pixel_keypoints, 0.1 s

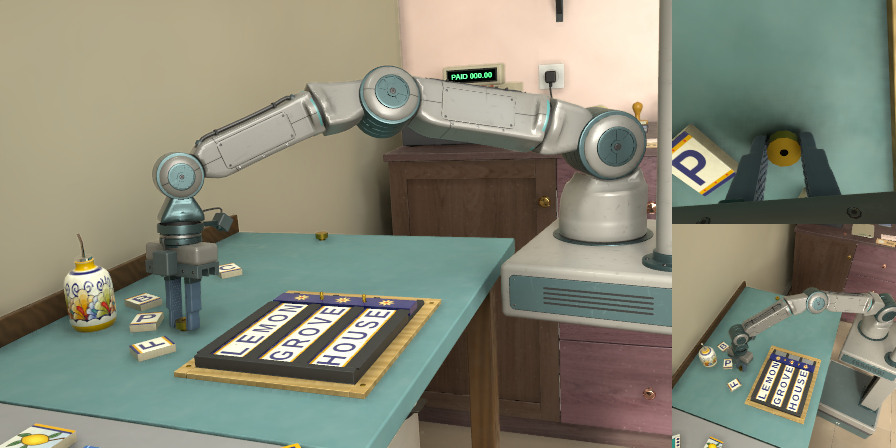R -234 148 1150, 2 99 12, 83 5 -55, 26. Base. Camera 398, -8 -97 -22

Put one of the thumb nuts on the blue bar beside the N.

R344517498343631492352633504 B500500500
